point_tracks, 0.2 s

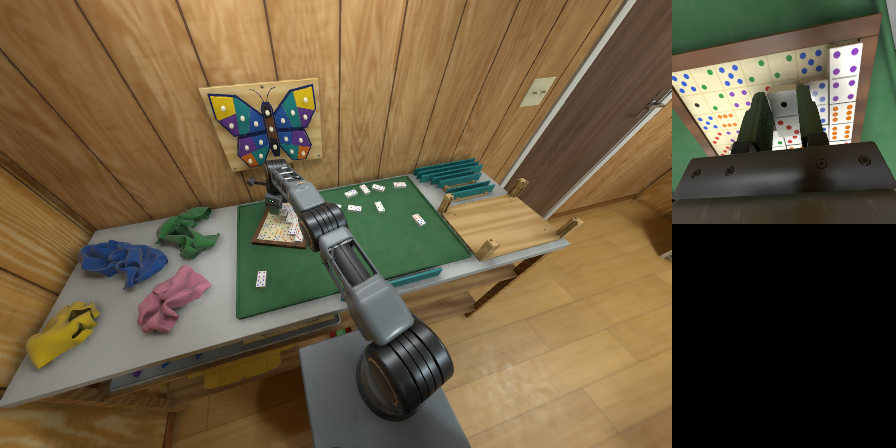R -240 -61 895, -21 64 74, 11 -74 66, 27. Base. Camera 689, 0 -67 -75
0: (275.1, 184.7, 0.806)
1: (273.2, 211.8, 0.880)
2: (276.6, 203.7, 0.911)
base: (0.000, 0.000, 0.000)

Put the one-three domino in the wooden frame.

0: (276.2, 186.2, 0.814)
1: (274.6, 212.0, 0.891)
2: (277.2, 205.6, 0.915)
